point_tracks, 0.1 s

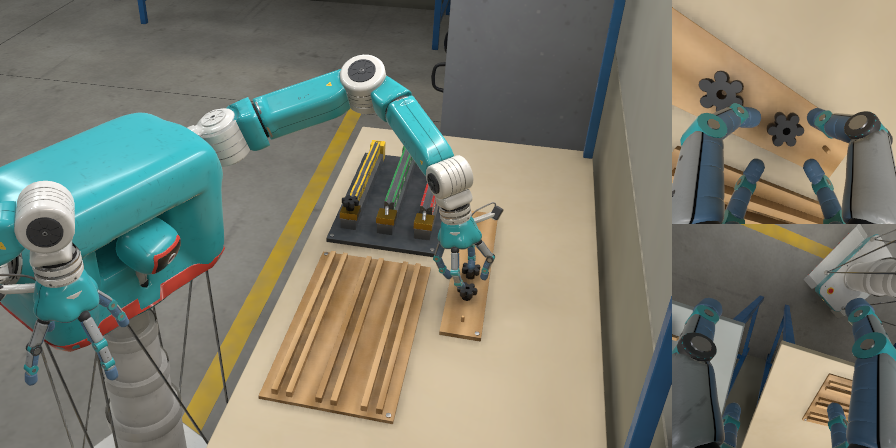R -351 168 1045, 0 83 56, 64 -43 64, 126, tips 0 -73 123, 72 0 123, 0 72 123, -72 0 123. L 260 100 1530, 22 88 42, 88 1 -47, 57, tips 0 35 123, 35 0 123, 0 -35 123, -35 0 123. Base. Camera 1871, 0 -83 -56
0: (60.2, 276.9, 0.978)
1: (30.0, 376.0, 0.999)
2: (121.7, 319.0, 1.092)
3: (0.000, -0.073, 0.123)
4: (0.072, 0.000, 0.123)
5: (0.000, 0.072, 0.123)
6: (-0.072, 0.000, 0.123)
10: (455.9, 220.0, 1.480)
11: (483.9, 273.6, 1.512)
12: (446.5, 272.2, 1.549)
13: (0.000, 0.035, 0.123)
14: (0.035, 0.000, 0.123)
15: (0.000, -0.035, 0.123)
16: (-0.035, 0.000, 0.123)
base: (0.000, 0.000, 0.000)

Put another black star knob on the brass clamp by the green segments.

0: (60.1, 276.8, 0.978)
1: (29.9, 375.9, 0.999)
2: (121.6, 318.9, 1.092)
10: (464.2, 222.9, 1.467)
11: (487.1, 274.5, 1.517)
12: (447.6, 274.6, 1.535)
14: (0.036, 0.000, 0.123)
